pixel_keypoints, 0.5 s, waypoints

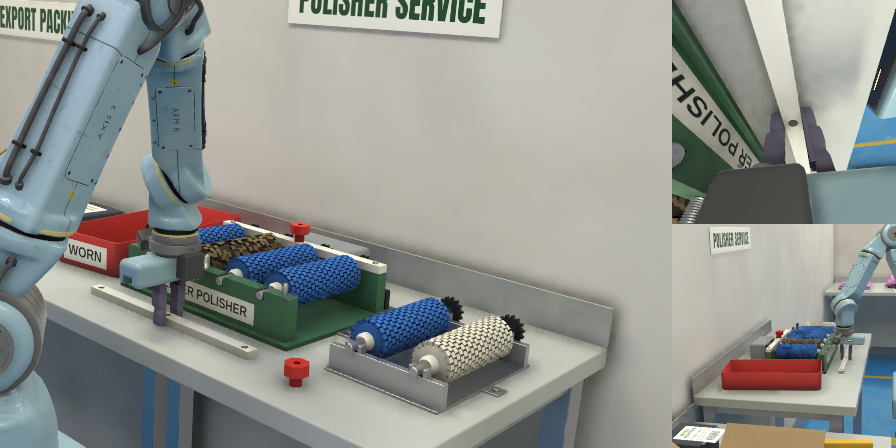R -227 124 1185, -7 97 22, -65 13 -75, 17. Camera 404, 7 -97 -22

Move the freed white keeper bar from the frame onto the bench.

R340509501354627508320640493
